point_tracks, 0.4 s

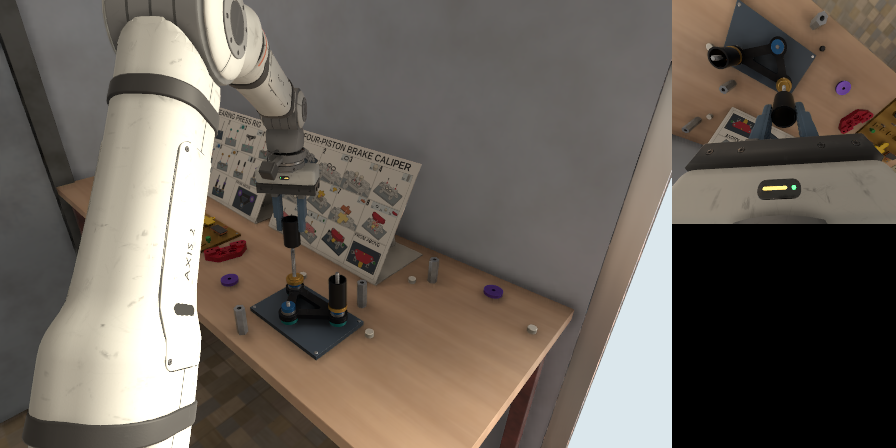R -88 0 832, 1 88 47, -99 -6 14, 32. Base. Camera 571, -1 -88 -47
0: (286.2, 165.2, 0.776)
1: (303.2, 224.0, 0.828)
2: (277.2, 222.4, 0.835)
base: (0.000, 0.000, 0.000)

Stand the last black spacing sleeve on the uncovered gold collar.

0: (286.7, 171.2, 0.782)
1: (295.4, 228.7, 0.836)
2: (285.6, 228.0, 0.839)
base: (0.000, 0.000, 0.001)
